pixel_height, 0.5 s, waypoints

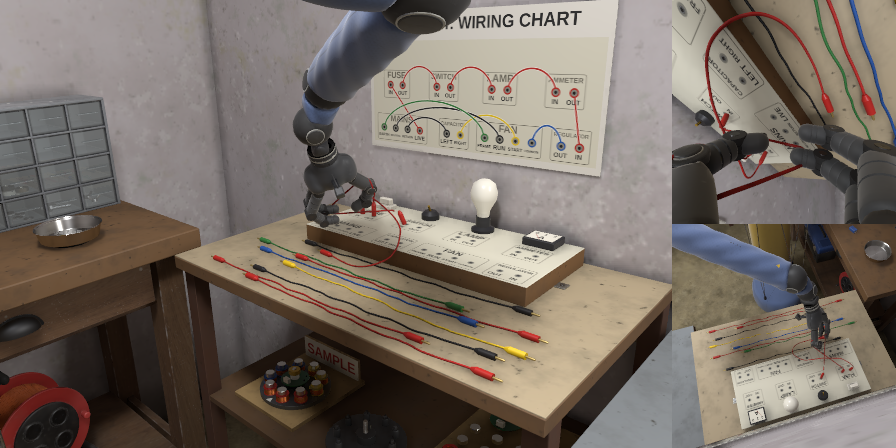R 3 400 1256, 21 84 50, -95 29 -9, 29, tips 0 -29 159, 15 26 160, -15 18 159. Base. Camera 496, -1 32 95, 100 4 0

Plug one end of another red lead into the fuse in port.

R333222080488532518522t500500501i500500500m500544506 B500500501
